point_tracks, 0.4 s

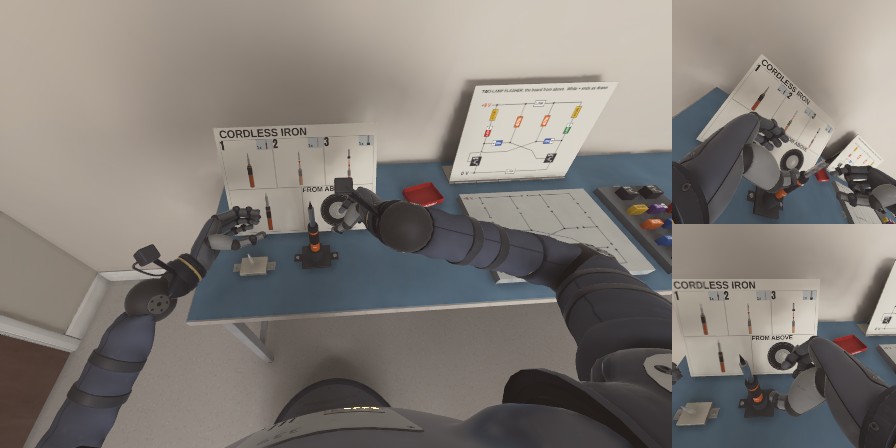R 8 -12 570, -55 37 75, 27 -77 58, 25, tips 15 19 124, 15 75 125, 6 44 74, -10 41 66, -22 39 60. L -169 2 552, 91 -20 35, 38 75 -55, 43, tips 15 -18 125, 21 -76 125, 4 -76 125, -12 -77 122, -27 -79 109. Base. Head -8 53. Camera 641, 0 -61 -80
0: (375.2, 192.6, 0.480)
1: (336.0, 225.6, 0.557)
2: (341.4, 210.2, 0.583)
3: (0.015, 0.019, 0.124)
4: (0.015, 0.075, 0.125)
5: (0.006, 0.044, 0.074)
6: (-0.010, 0.041, 0.066)
7: (-0.022, 0.039, 0.060)
10: (193.1, 236.3, 0.510)
11: (258.8, 235.3, 0.535)
12: (252.5, 212.9, 0.570)
13: (0.015, -0.018, 0.125)
14: (0.021, -0.076, 0.125)
15: (0.004, -0.076, 0.125)
16: (-0.012, -0.077, 0.122)
17: (-0.027, -0.079, 0.109)
base: (0.000, 0.000, 0.000)
head: (-0.142, 0.920)

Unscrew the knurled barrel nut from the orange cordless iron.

0: (357.5, 201.2, 0.509)
1: (322.6, 231.2, 0.586)
2: (328.3, 216.4, 0.612)
4: (0.015, 0.074, 0.125)
5: (0.006, 0.044, 0.075)
7: (-0.021, 0.039, 0.060)
10: (235.5, 250.7, 0.572)
11: (292.1, 243.3, 0.585)
12: (283.7, 222.7, 0.620)
13: (0.015, -0.018, 0.124)
head: (-0.141, 0.918)
